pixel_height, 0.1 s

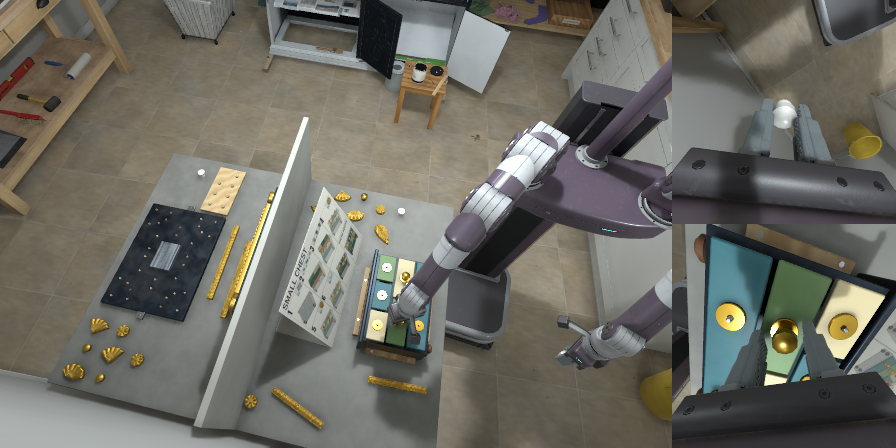R 226 1125 305, 0 100 0, -96 0 -27, 42. L 658 1052 188, 0 100 0, 80 0 60, 26. Base. Camera 1255, 2 87 49, 100 -3 0

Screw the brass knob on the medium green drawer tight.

R399317136499499500500 L565355202500500500476 B500500500
